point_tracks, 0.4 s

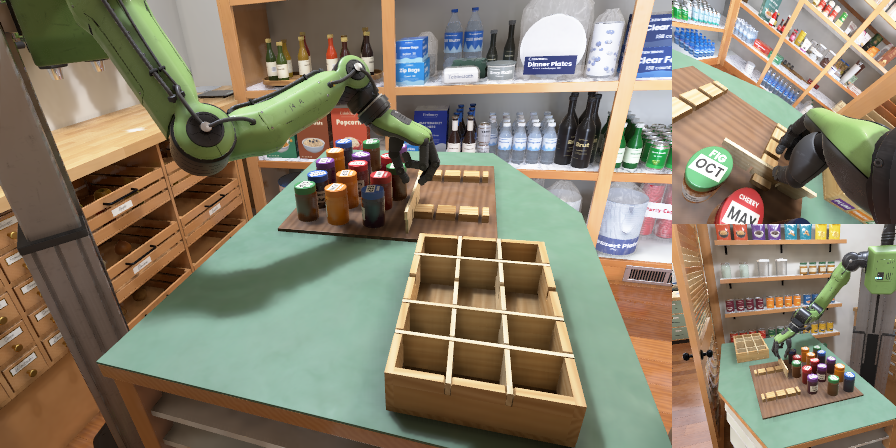R 152 -92 812, 15 89 43, 94 1 -34, 17, tips 15 31 124, 24 63 126, 6 63 125, -10 40 66. Base. Camera 1293, -8 -88 -46
0: (408.5, 114.2, 0.760)
1: (403.5, 176.0, 0.818)
2: (422.6, 175.4, 0.806)
3: (0.015, 0.031, 0.124)
4: (0.024, 0.063, 0.126)
5: (0.006, 0.063, 0.125)
6: (-0.010, 0.040, 0.066)
base: (0.000, 0.000, 0.000)

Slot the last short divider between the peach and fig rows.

0: (407.7, 131.5, 0.769)
1: (402.5, 190.5, 0.831)
2: (421.3, 190.3, 0.819)
